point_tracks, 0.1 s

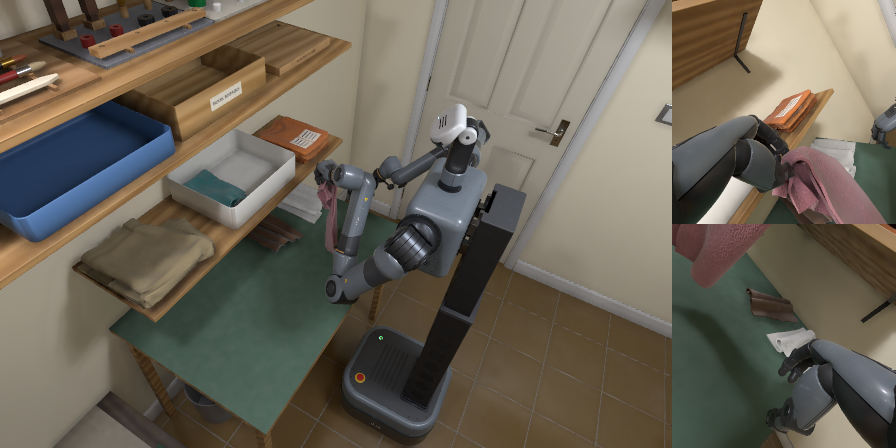R 111 -109 1904, -12 69 71, -99 -10 -7, 48, tips 17 14 124, 27 79 125, 6 79 124, -15 79 121. L -31 -149 1488, -20 45 87, 40 85 -34, 2, tips 19 -42 123, 25 -65 124, 6 -57 127, -13 -53 121. Base. Camera 1365, 7 -70 -71
0: (364.1, 178.4, 1.818)
1: (367.1, 199.6, 1.906)
2: (352.1, 198.1, 1.901)
3: (0.017, 0.014, 0.124)
4: (0.027, 0.079, 0.125)
5: (0.006, 0.079, 0.124)
6: (-0.015, 0.079, 0.121)
10: (333.0, 161.1, 1.384)
11: (327.4, 183.2, 1.484)
12: (324.9, 178.1, 1.492)
13: (0.019, -0.042, 0.123)
14: (0.025, -0.065, 0.124)
15: (0.006, -0.057, 0.127)
16: (-0.013, -0.053, 0.121)
base: (0.000, 0.000, 0.000)

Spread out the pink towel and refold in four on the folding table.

0: (364.1, 178.4, 1.818)
1: (367.2, 199.6, 1.906)
2: (352.1, 198.1, 1.902)
3: (0.017, 0.015, 0.124)
4: (0.026, 0.079, 0.125)
10: (333.1, 165.3, 1.406)
11: (327.7, 188.4, 1.503)
12: (324.9, 184.2, 1.510)
13: (0.021, -0.070, 0.107)
14: (0.024, -0.048, 0.118)
15: (0.006, -0.041, 0.119)
